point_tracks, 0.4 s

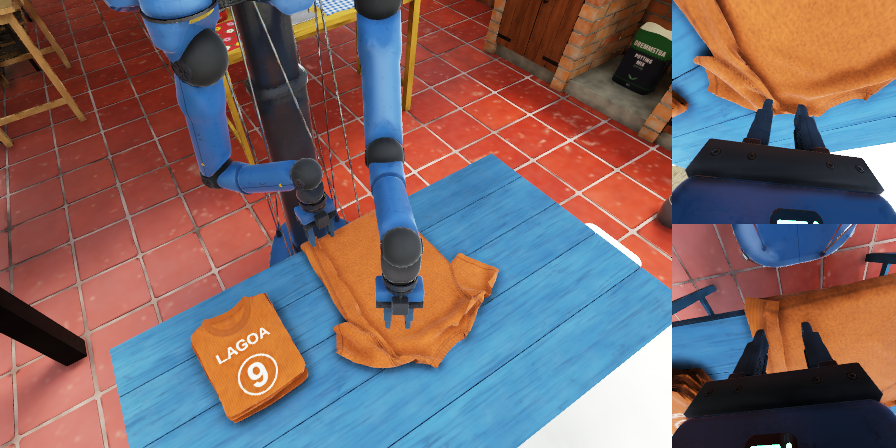R -41 33 1052, 12 67 73, 85 -45 27, 48. L 136 213 843, 7 77 64, 100 -2 -9, 32. Base. Camera 1676, -7 -61 -79
0: (312.9, 204.3, 0.964)
1: (309.4, 240.6, 1.043)
2: (330.6, 229.3, 1.061)
10: (398.4, 283.3, 0.767)
11: (408.6, 319.5, 0.841)
12: (384.8, 319.3, 0.846)
base: (0.000, 0.000, 0.000)

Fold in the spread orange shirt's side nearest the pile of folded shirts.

0: (298.6, 211.6, 0.954)
1: (298.2, 246.9, 1.034)
2: (316.1, 237.5, 1.049)
10: (355.0, 283.7, 0.771)
11: (369.6, 321.2, 0.843)
12: (342.5, 320.2, 0.848)
